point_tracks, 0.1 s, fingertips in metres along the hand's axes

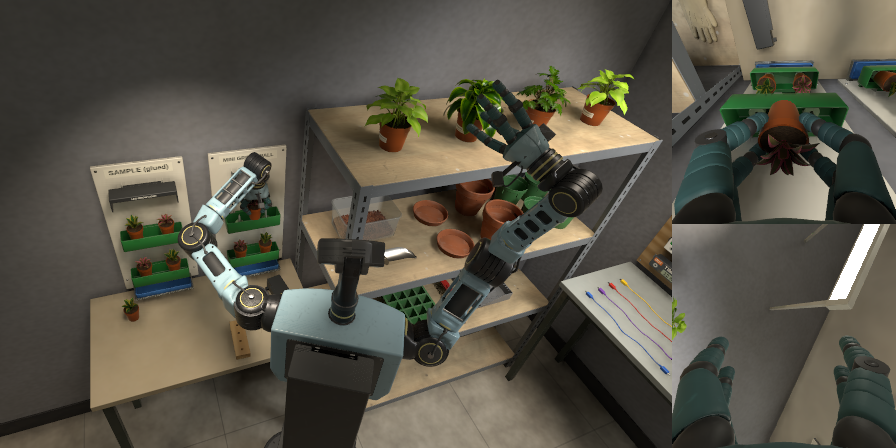R 281 -215 845, -65 -73 23, -15 -17 -97, 112, tips 19 -66 131, 19 66 131, -19 66 131, -19 -66 131. L -291 -60 1599, -19 56 80, -93 15 -33, 30, tips 19 23 130, 19 -23 131, -19 -25 131, -19 24 131. Base. Camera 1421, 11 -75 -66
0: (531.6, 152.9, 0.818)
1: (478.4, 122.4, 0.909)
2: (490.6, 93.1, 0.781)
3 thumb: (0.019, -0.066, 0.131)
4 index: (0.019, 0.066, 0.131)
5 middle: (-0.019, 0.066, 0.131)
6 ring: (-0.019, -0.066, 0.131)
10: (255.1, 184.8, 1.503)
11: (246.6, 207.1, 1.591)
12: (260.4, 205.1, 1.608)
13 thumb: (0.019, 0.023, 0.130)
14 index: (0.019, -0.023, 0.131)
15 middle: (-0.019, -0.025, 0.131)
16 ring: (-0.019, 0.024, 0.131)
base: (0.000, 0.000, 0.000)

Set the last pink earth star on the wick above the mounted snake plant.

0: (531.7, 153.0, 0.818)
1: (478.5, 122.4, 0.909)
2: (490.8, 93.2, 0.781)
10: (259.4, 177.6, 1.519)
11: (252.3, 199.6, 1.610)
12: (261.8, 198.2, 1.622)
13 thumb: (0.019, 0.014, 0.127)
14 index: (0.019, -0.007, 0.125)
15 middle: (-0.019, -0.010, 0.126)
16 ring: (-0.019, 0.007, 0.126)
